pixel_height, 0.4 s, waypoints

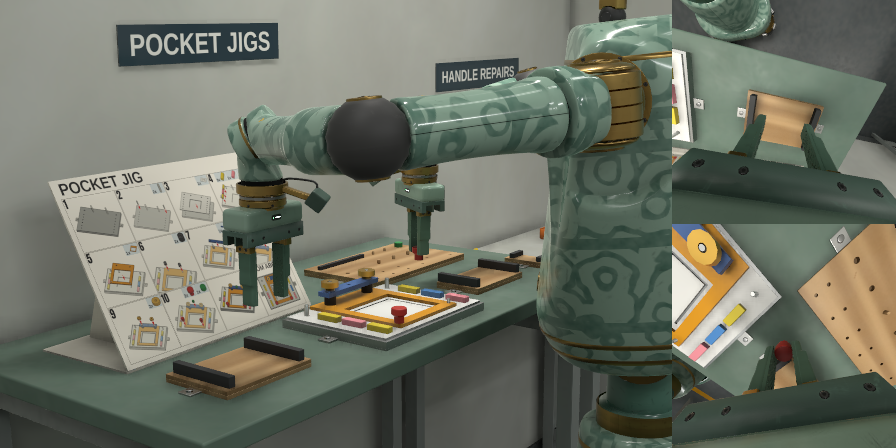R 145 397 1840, -1 100 1, -38 -1 92, 23. L -102 353 1356, 0 100 0, -63 0 -78, 50. Base. Camera 479, 0 19 98, 100 2 0

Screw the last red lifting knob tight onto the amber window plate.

R433256084499436498477 L265291126 B500500500
